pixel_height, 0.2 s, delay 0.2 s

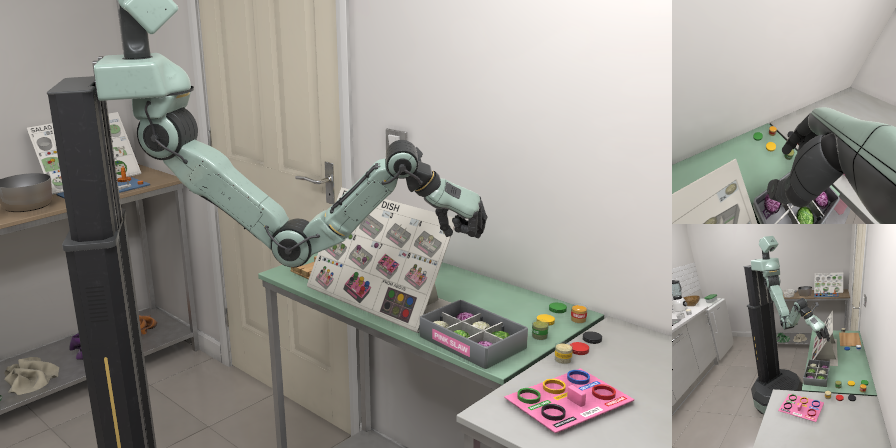R 283 633 1729, 12 92 38, 96 -1 -29, 30, tips 19 22 149, 19 90 150, 8 52 89, -13 49 79. Base. Camera 891, -1 33 94, 100 4 0

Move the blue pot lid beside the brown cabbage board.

R445199313506527498499t500501500i500500500m500500500 B500500500
